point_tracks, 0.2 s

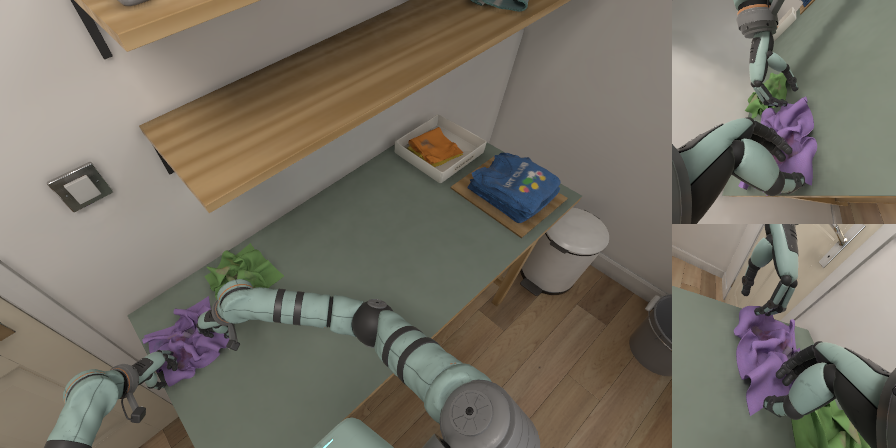R -291 273 952, 7 62 78, -98 -9 15, 26, tips 13 20 105, 18 59 105, 3 59 105. L -392 352 891, 7 62 78, -32 75 -57, 27, tips 13 -19 105, 18 -59 106, 4 -59 105. Base. Camera 1720, -7 -62 -78
0: (201.3, 311.7, 0.859)
1: (226.4, 334.2, 0.949)
2: (209.1, 331.8, 0.956)
3: (0.013, 0.020, 0.105)
4: (0.018, 0.059, 0.105)
5: (0.003, 0.059, 0.105)
10: (142.1, 356.3, 0.798)
11: (160.2, 384.5, 0.878)
12: (171.8, 364.6, 0.905)
13: (0.013, -0.019, 0.105)
14: (0.018, -0.059, 0.106)
15: (0.004, -0.059, 0.105)
base: (0.000, 0.000, 0.000)

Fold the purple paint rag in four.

0: (201.4, 311.4, 0.859)
1: (226.4, 333.9, 0.949)
2: (209.2, 331.4, 0.956)
10: (142.1, 356.3, 0.797)
11: (160.0, 384.6, 0.878)
12: (171.7, 364.7, 0.905)
13: (0.013, -0.020, 0.105)
